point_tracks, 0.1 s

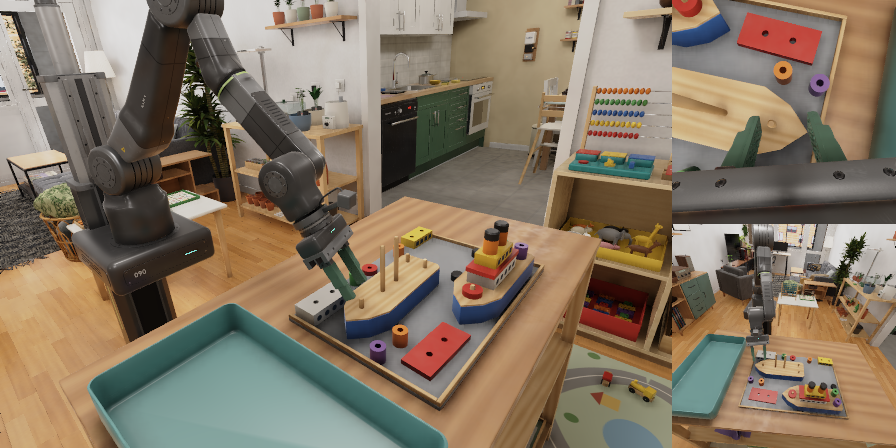R 32 109 677, 52 84 14, -41 39 -82, 46. Base. Camera 1271, -6 -91 -41
0: (317.4, 227.8, 0.660)
1: (359.2, 274.4, 0.705)
2: (345.6, 293.9, 0.650)
base: (0.000, 0.000, 0.000)

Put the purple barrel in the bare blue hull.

0: (322.3, 247.0, 0.625)
1: (366.1, 294.0, 0.671)
2: (353.2, 316.5, 0.616)
